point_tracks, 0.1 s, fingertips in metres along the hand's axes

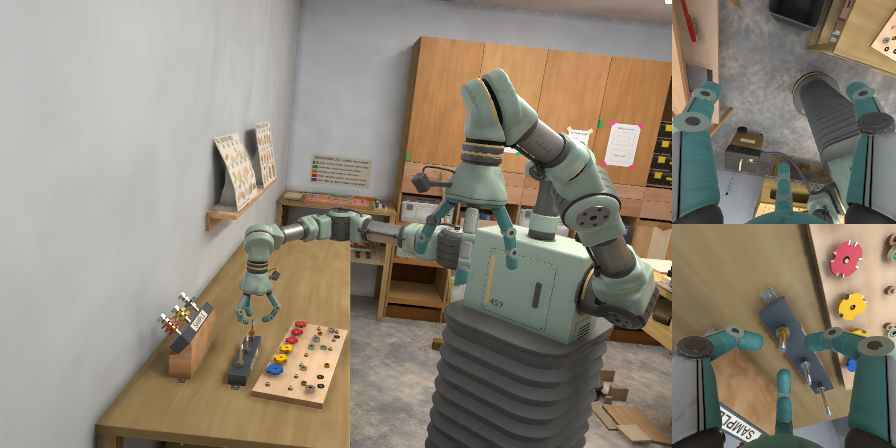R -237 276 1495, -11 97 22, 47 24 -85, 49, tips 0 -33 133, 28 16 133, -28 16 133. L 197 55 800, -10 97 22, -69 -23 69, 142, tips 0 82 147, 71 -41 147, -71 -41 147. Base. Camera 711, 10 -97 -22
0: (255.2, 279.6, 1.469)
1: (248.1, 314.7, 1.524)
2: (256.3, 324.2, 1.466)
3 thumb: (0.000, -0.033, 0.133)
4 index: (0.028, 0.016, 0.133)
5 middle: (-0.028, 0.016, 0.133)
10: (476.2, 181.8, 0.774)
11: (421.1, 245.7, 0.856)
12: (512.6, 274.6, 0.745)
13 thumb: (0.000, 0.082, 0.147)
14 index: (0.071, -0.041, 0.147)
15 middle: (-0.071, -0.041, 0.147)
base: (0.000, 0.000, 0.000)

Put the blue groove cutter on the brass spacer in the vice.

0: (260.3, 276.7, 1.434)
1: (253.1, 312.7, 1.490)
2: (261.8, 322.3, 1.431)
4 index: (0.028, 0.017, 0.133)
5 middle: (-0.028, 0.016, 0.132)
10: (476.4, 181.9, 0.774)
11: (421.2, 245.7, 0.856)
12: (512.8, 274.8, 0.745)
